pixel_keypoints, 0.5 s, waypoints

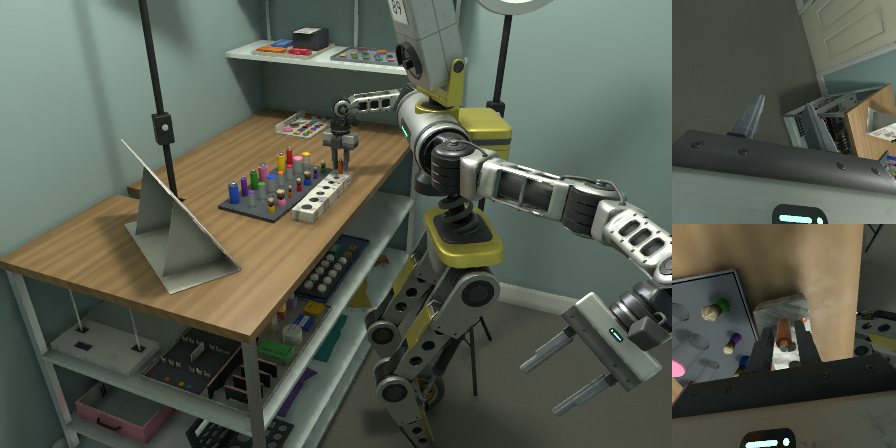R 16 -198 1860, 0 87 49, 92 19 -34, 28. L 266 205 690, -71 66 26, -50 -73 47, 50. Base. Camera 1606, 0 -87 -49

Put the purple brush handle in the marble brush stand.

R503347490496397490509400490 L788655500 B500500500
